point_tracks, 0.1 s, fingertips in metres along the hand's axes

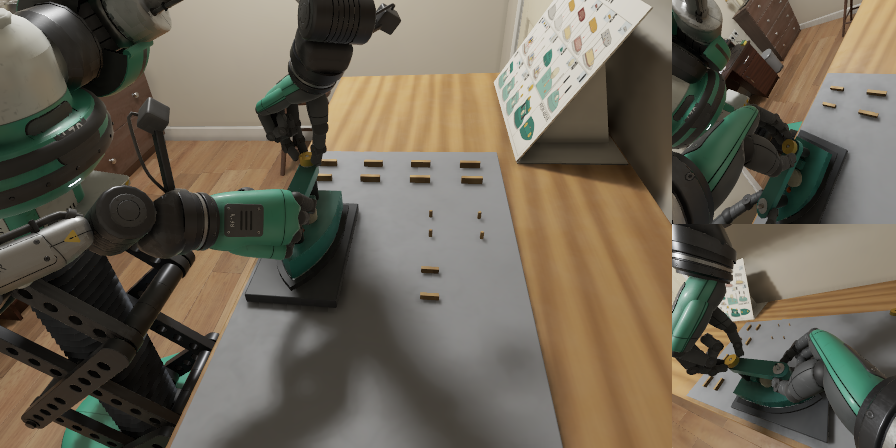R -58 -21 572, 20 -4 98, 98 3 -20, 13, tips 15 27 124, 15 64 125, 7 45 63, -10 43 56, -22 42 51. L -43 -104 640, 10 79 60, 70 38 -61, 22, tips 15 -27 125, 24 -66 126, 6 -64 125, -10 -43 56, -22 -42 51. Base. Camera 442, -9 -80 -60
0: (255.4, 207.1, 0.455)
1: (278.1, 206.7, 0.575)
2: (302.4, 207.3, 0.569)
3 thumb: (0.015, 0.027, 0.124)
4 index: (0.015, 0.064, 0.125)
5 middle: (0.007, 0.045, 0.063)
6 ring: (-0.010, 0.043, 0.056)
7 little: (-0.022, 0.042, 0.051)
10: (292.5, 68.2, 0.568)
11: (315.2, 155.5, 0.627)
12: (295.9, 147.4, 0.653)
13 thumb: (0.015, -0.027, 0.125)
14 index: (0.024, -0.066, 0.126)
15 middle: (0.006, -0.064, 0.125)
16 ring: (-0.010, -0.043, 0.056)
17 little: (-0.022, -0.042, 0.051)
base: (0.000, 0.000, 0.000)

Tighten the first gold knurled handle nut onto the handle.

0: (255.3, 207.3, 0.455)
1: (282.7, 206.9, 0.574)
2: (297.6, 207.3, 0.570)
3 thumb: (0.016, 0.047, 0.118)
4 index: (0.018, 0.047, 0.119)
6 ring: (-0.011, 0.042, 0.056)
7 little: (-0.021, 0.042, 0.051)
10: (292.4, 68.5, 0.568)
11: (317.4, 156.9, 0.624)
12: (293.7, 146.9, 0.656)
13 thumb: (0.015, -0.024, 0.125)
14 index: (0.024, -0.069, 0.126)
15 middle: (0.006, -0.070, 0.125)
16 ring: (-0.010, -0.042, 0.059)
17 little: (-0.022, -0.041, 0.054)
